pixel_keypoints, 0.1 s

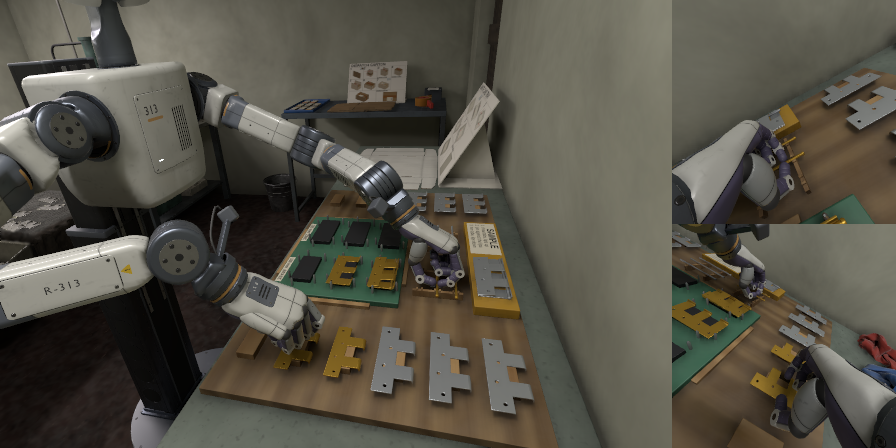R -70 172 580, 10 75 65, 98 2 -18, 13, tips 17 27 107, 17 67 108, 6 43 74, -10 40 66, -21 39 59. L 189 119 695, 8 98 20, -95 1 32, 0, tips 18 -38 107, 19 -54 109, 6 -43 74, -10 -40 66, -21 -39 59. Base. Camera 1296, -6 -89 -45

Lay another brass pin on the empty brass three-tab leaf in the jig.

R438589500443662501465664499t500500500i500500500m500500500r500500500l500500500 L598499499593592501607593498t500496499i500501499m500500500r500500500l499501500 B500500500
